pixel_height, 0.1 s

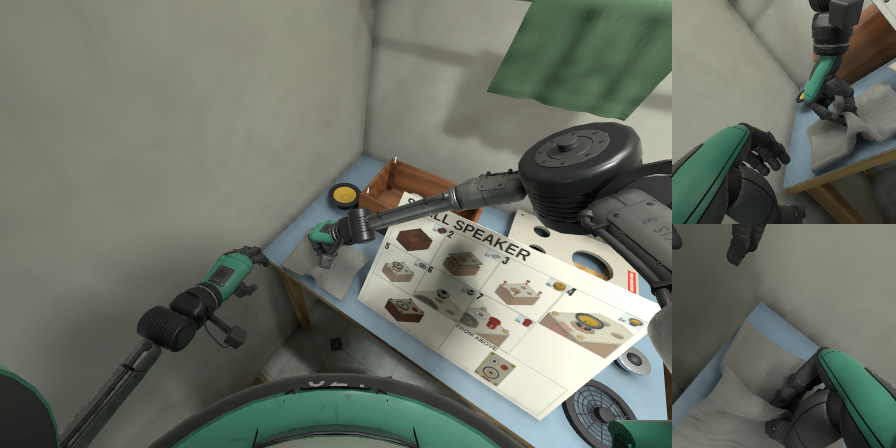R -41 608 370, 1 100 0, -80 1 60, 4, tips 16 24 124, 21 44 123, 6 42 123, -10 41 57, -22 42 51. L -190 540 273, 14 91 39, -33 41 -85, 46, tips 15 -17 124, 21 -77 125, 4 -77 125, -12 -78 122, -28 -80 109. Base. Head 0 50. Camera 626, -1 79 62, 100 1 0

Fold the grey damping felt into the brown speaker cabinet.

R322254014500500500496t502529491i498490495m498492495r500502499l501499500 L257274085500500500499t500500500i500500500m500500500r500501500l500500501 B500500500
